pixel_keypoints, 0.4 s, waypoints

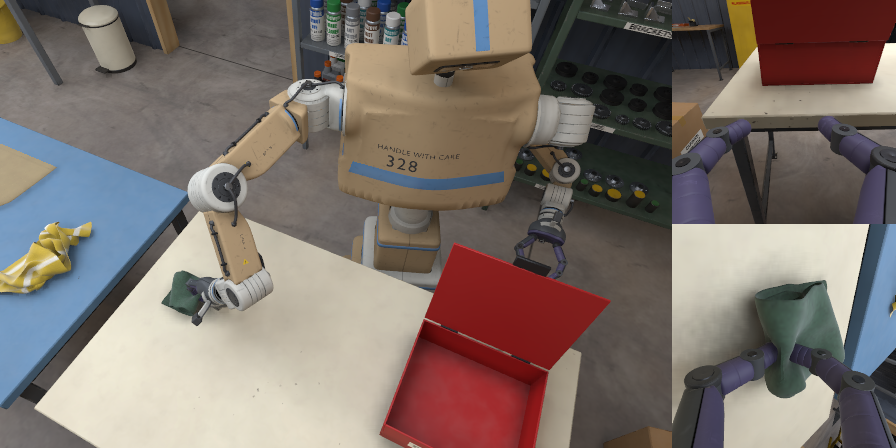R -349 181 1099, -59 19 79, -66 -67 -33, 5, tips 0 -11 143, 0 10 143. L 512 119 1100, -41 82 -40, -91 -34 23, 58, tips 0 38 146, 0 -37 147. Base. Camera 1025, 1 -60 -80

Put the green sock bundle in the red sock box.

R366572444355589449351580456t500523487i500465478 L709510500681559501715577499t500501500i500499500 B500500500
